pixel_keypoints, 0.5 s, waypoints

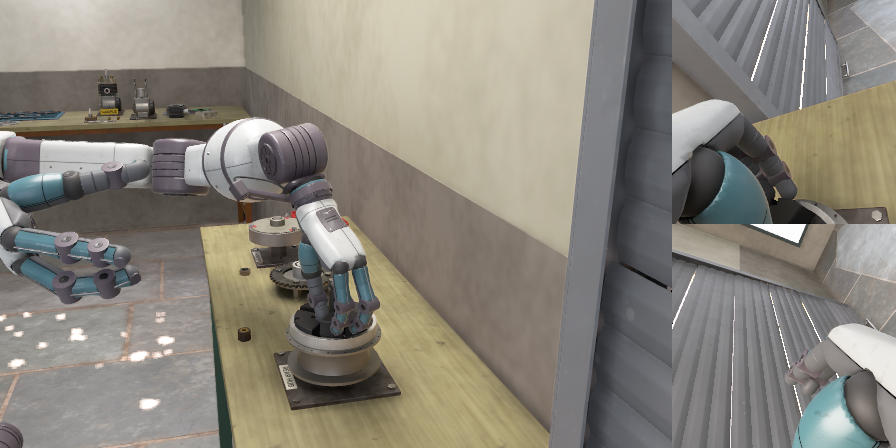R -210 -10 656, 99 -13 3, 11 66 -75, 119, tips 21 -14 152, 30 130 154, 6 130 155. L -4 136 969, 2 95 32, -63 -23 74, 30, tips 21 -32 153, 30 -77 154, 6 -88 155. Base. Camera 541, -1 -96 -30

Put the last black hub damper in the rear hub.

R169506500i500500500m500500500 L495506495484612498509631492t500505501i500497500m500500500 B500500500
